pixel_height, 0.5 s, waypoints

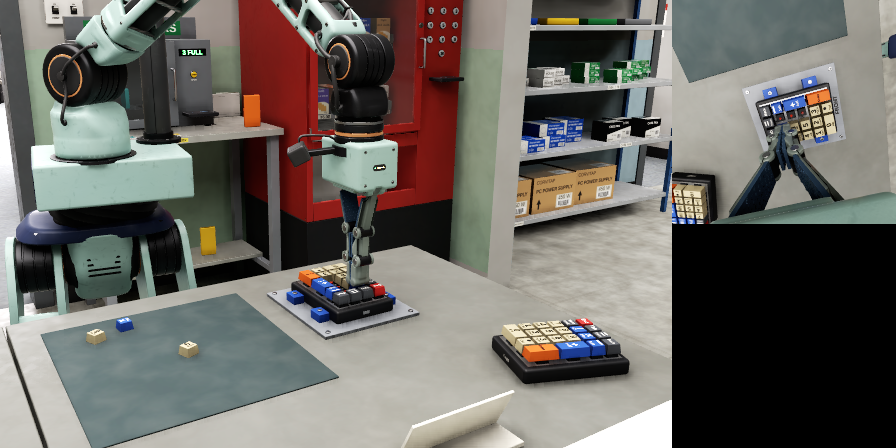R 31 328 885, 0 100 0, -52 0 85, 0. Camera 385, 0 28 96, 100 0 0

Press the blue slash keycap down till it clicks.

R346261071499499501522
